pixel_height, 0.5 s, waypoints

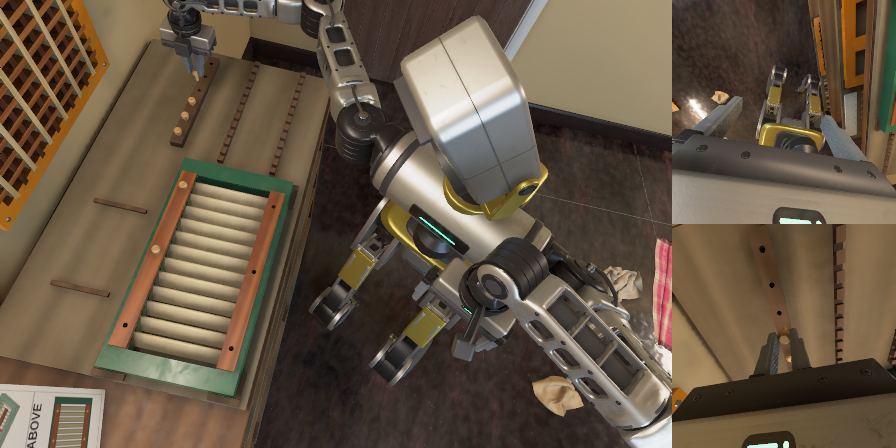R -245 828 826, -1 100 0, 98 1 -20, 16. L 261 665 186, 0 100 0, -76 0 66, 110. Base. Camera 950, 11 89 45, 99 -12 0

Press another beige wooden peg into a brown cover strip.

R212125136500500500484 L449317285500500500500 B500500500
